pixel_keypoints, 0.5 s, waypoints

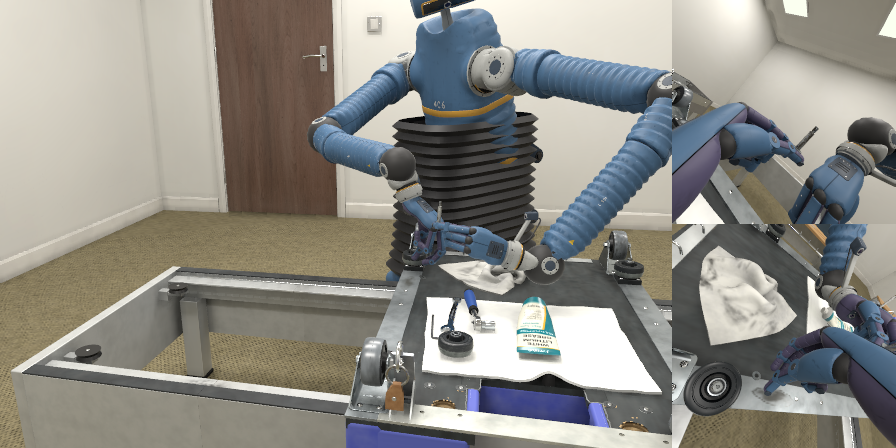R 211 81 1402, -11 92 38, 78 32 -54, 18, tips 15 25 144, 24 58 142, 6 58 142, -8 31 70. L 233 7 1273, -75 -25 61, 59 13 79, 0, tips 19 -31 144, 16 -52 143, 7 -37 66, -10 -36 57. Camera 517, -2 -96 -27

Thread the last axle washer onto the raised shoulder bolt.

R597486505578548498589555507t500500500i500500500m500500500r500500500 L651525500t501477497i503523488m501501500r500500500
